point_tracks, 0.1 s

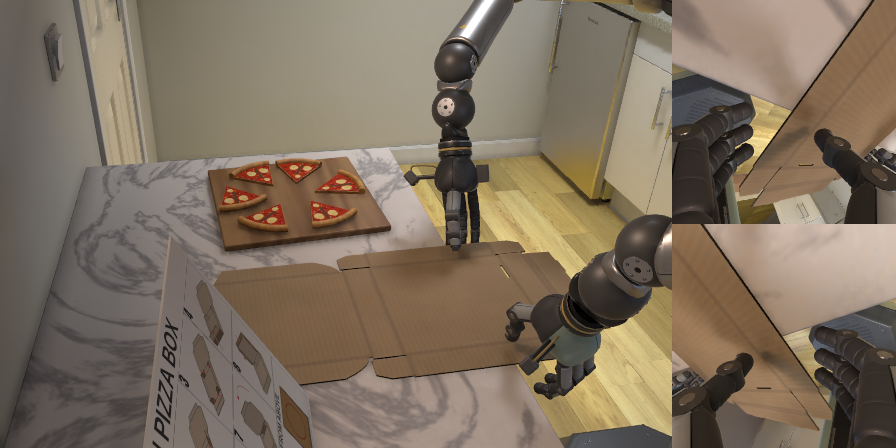R 220 28 1231, 5 100 2, 32 -3 95, 59, tips 0 -40 145, 23 38 147, 0 38 147, -23 38 146. L 279 185 970, -14 50 85, -61 -72 32, 60, tips 0 39 145, 23 -38 147, 0 -38 147, -23 -38 146. Base. Camera 667, 1 -86 -51
0: (455.1, 171.7, 1.228)
1: (454.5, 239.9, 1.193)
2: (461.2, 237.5, 1.268)
3: (0.000, -0.040, 0.145)
4: (0.023, 0.038, 0.147)
5: (0.000, 0.038, 0.147)
6: (-0.023, 0.038, 0.146)
10: (569.6, 322.3, 0.867)
11: (513.1, 332.4, 0.983)
12: (552.7, 376.7, 0.957)
13: (0.000, 0.039, 0.145)
14: (0.023, -0.038, 0.147)
15: (0.000, -0.038, 0.147)
16: (-0.023, -0.038, 0.146)
base: (0.000, 0.000, 0.000)

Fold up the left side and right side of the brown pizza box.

0: (455.4, 179.9, 1.214)
1: (455.9, 249.6, 1.181)
2: (463.3, 245.4, 1.256)
10: (558.6, 316.8, 0.887)
11: (505.8, 327.5, 1.003)
12: (545.7, 370.4, 0.977)
13: (0.000, 0.040, 0.145)
